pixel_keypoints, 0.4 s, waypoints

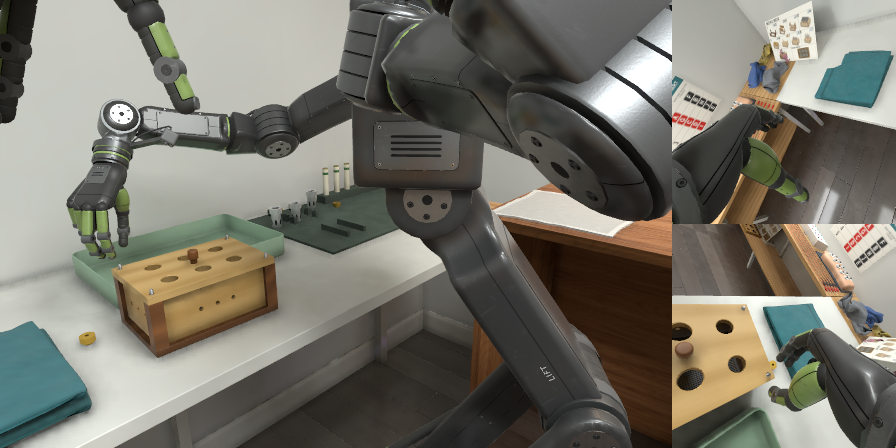R -379 37 839, 4 95 32, -13 32 -94, 37, tips 15 21 124, 24 72 125, 6 72 125, -10 40 66, -21 39 60. L -160 -81 320, 4 95 31, 99 -8 10, 96, tips 15 12 123, 21 -106 124, 4 -106 125, -13 -107 122, -28 -104 102. Base. Camera 1192, -3 -95 -31

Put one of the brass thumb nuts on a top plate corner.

R341398654358483637339494657t500500500i500501500m501501500r500500500l499500500 L219082504349306503165319503 B500500500
